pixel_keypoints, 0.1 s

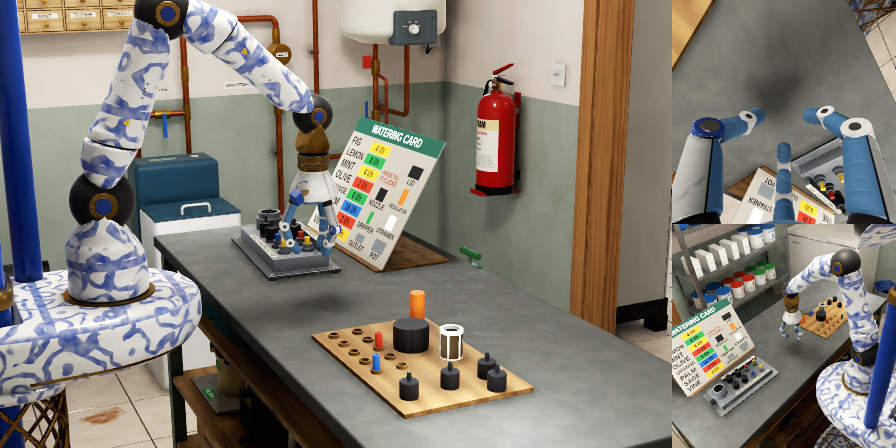R -40 41 1851, 1 96 26, -66 -19 73, 49, tips 0 -32 146, 28 16 146, -28 16 147. Base. Camera 620, -2 -97 -25

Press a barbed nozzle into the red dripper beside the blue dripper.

R487453467501554466475541469t500500500i500500500m500501500 B500500500
